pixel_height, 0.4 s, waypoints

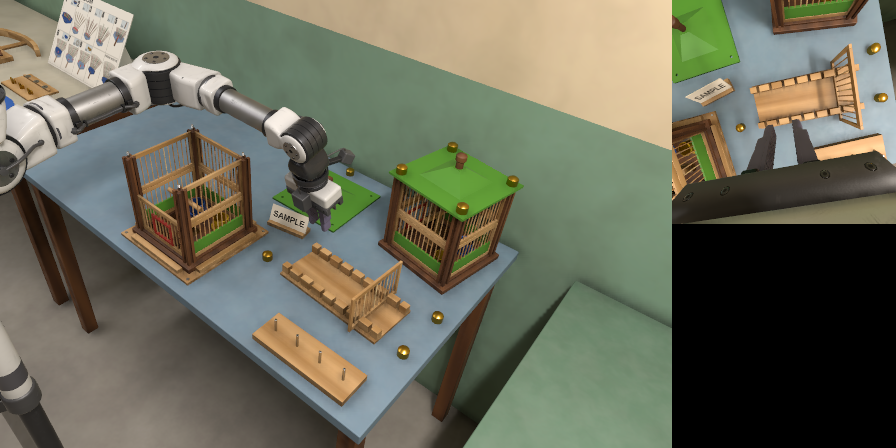R 13 690 866, 17 97 20, 75 0 -66, 24. Base. Camera 889, 4 63 78, 100 -7 0

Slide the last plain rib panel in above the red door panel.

R381266140500503499500
